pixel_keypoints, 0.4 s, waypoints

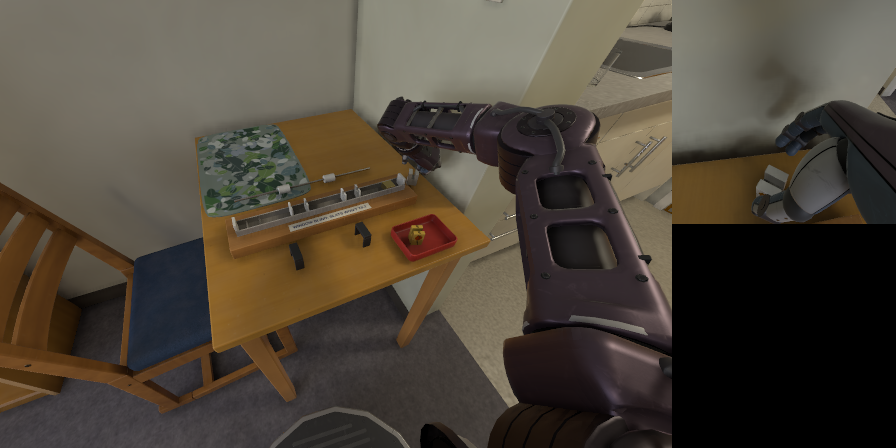R 214 -160 682, -3 20 98, 98 19 -1, 49, tips 13 9 105, 20 70 106, 5 70 106, -8 34 55, -18 33 50. Base. Head -15 47. Camera 1209, 0 -68 -73

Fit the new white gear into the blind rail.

R599373499566405499594413499t500500500i500500500m500500500r500500500l500500500 B500501500 E501500
